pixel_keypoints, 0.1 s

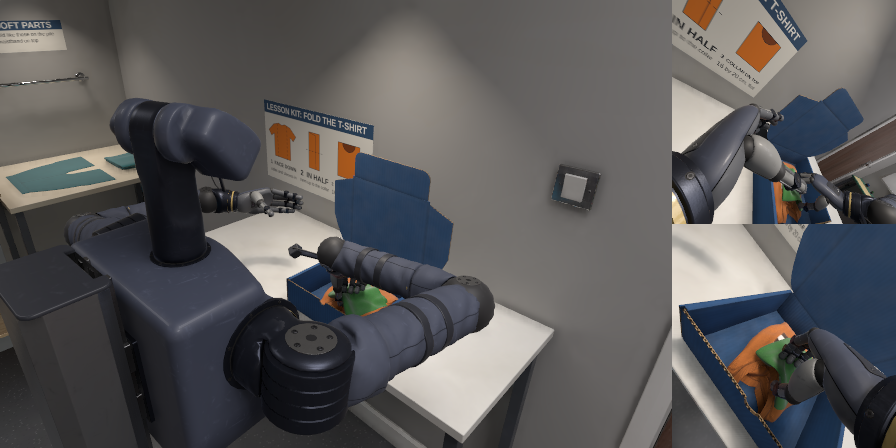R 19 180 1146, 1 87 50, 34 -47 81, 37, tips 15 21 124, 21 73 125, 4 73 125, -12 73 121, -27 75 109. L -139 -49 1230, 81 35 -47, -58 36 -73, 96, tips 15 13 123, 21 -106 124, 4 -107 125, -13 -107 122, -27 -101 104. Base. Camera 1549, 1 -90 -44

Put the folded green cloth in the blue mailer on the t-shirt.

R507544502502615495511594501t500496500i500504500m500504500r500504500l500504500 L417451500t500500500i500500500m500500500r500500500l499497499 B500500500
